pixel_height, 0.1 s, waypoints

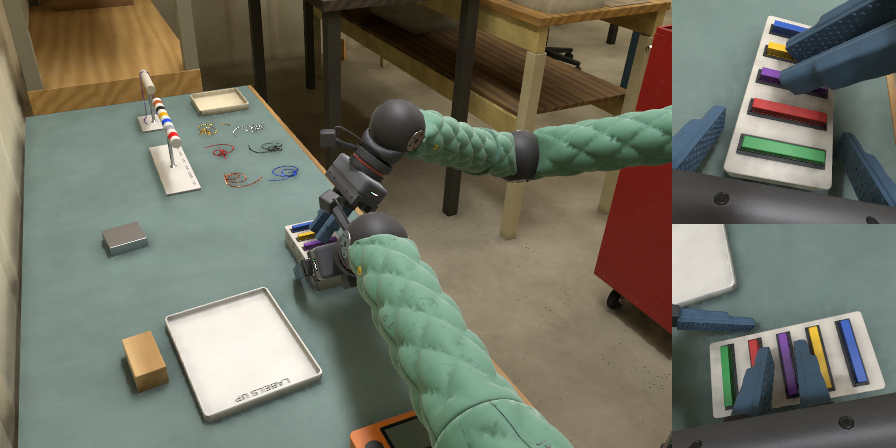R -31 554 871, -59 77 -25, -38 0 92, 20. L -14 594 829, -29 65 70, 92 0 38, 100. Camera 613, -1 53 85, 100 1 0

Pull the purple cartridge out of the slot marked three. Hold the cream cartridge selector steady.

R319236046500500501500 L330263020
